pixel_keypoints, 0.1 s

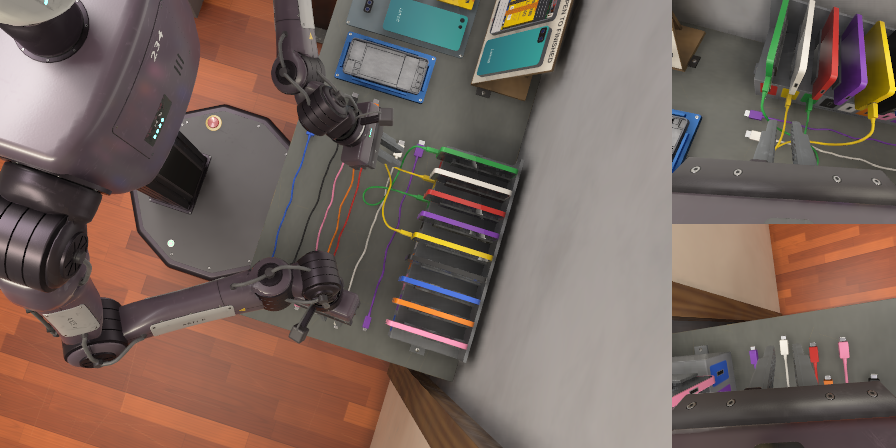R -7 179 1261, 10 45 89, -91 -31 26, 21. L 111 -129 1243, 64 28 71, -20 96 -20, 17. Base. Camera 1334, 0 -10 -99

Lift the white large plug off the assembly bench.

R488604500 L520348501560402496559368505 B500500500
